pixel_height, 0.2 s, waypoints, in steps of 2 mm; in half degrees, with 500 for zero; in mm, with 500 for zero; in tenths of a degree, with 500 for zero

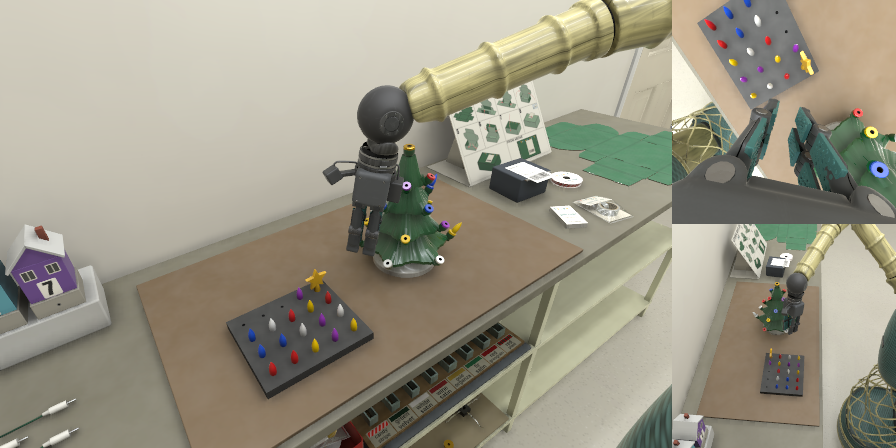R 28 425 601, -16 99 -2, 22 5 97, 25. Base. Camera 1466, -3 54 84, 100 5 0

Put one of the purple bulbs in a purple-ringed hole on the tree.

R312251505505469489500 B501500500
